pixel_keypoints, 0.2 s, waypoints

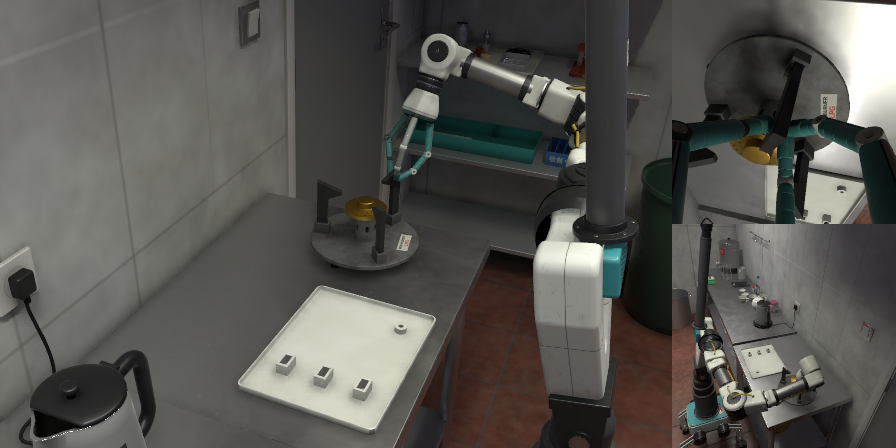R 138 -108 1683, -32 93 19, 66 37 -65, 5, tips 0 -16 198, 5 3 198, -3 3 197. Base. Camera 897, 2 -87 -50

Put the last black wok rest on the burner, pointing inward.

R577364505556435503562439506t500502500i498498499m502499499 B500500500
